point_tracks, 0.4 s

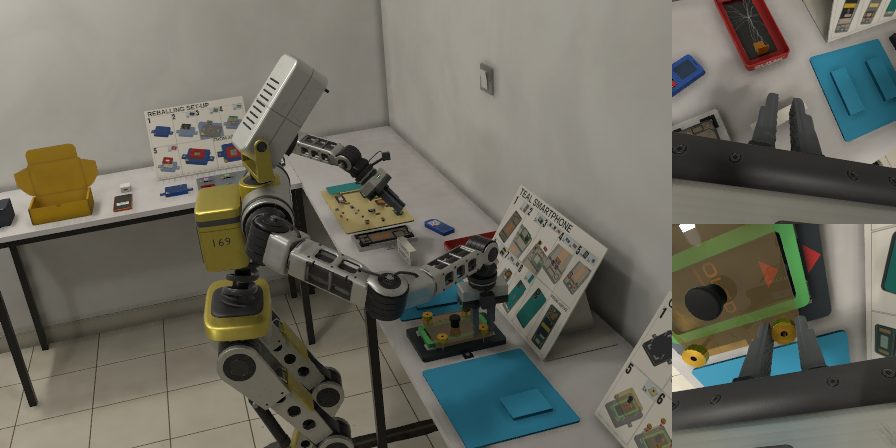R 354 248 1769, 10 90 42, 98 -16 10, 25. L 189 -52 2183, 73 69 3, -37 43 -82, 14. Base. Camera 1835, -10 -90 -42
0: (481.3, 282.9, 1.719)
1: (473.1, 327.6, 1.767)
2: (491.0, 324.4, 1.772)
10: (369.2, 177.5, 2.180)
11: (396.7, 207.7, 2.169)
12: (400.2, 203.0, 2.197)
base: (0.000, 0.000, 0.000)

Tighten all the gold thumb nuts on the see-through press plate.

0: (481.0, 282.8, 1.719)
1: (475.9, 323.5, 1.782)
2: (488.2, 328.5, 1.757)
